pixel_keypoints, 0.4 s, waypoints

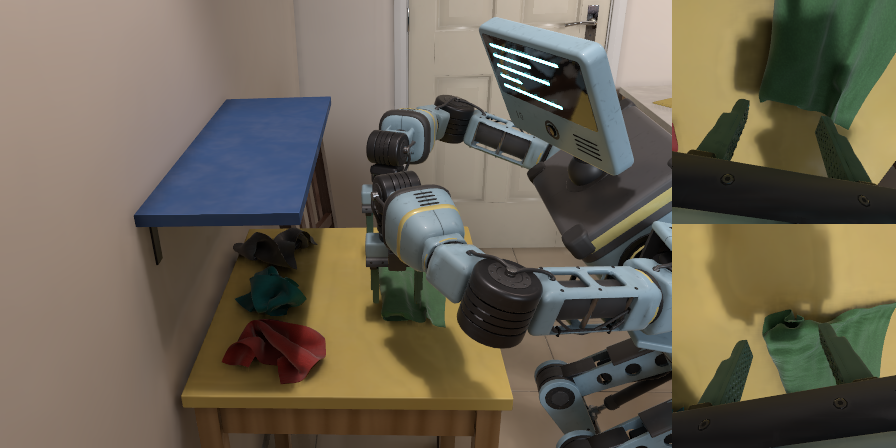R 114 33 1424, 4 90 43, 100 -1 -7, 65. L 113 133 1221, 4 90 43, 100 -1 -7, 65. Base. Camera 715, -5 -90 -44

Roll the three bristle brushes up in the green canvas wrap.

R551473515 L558550518
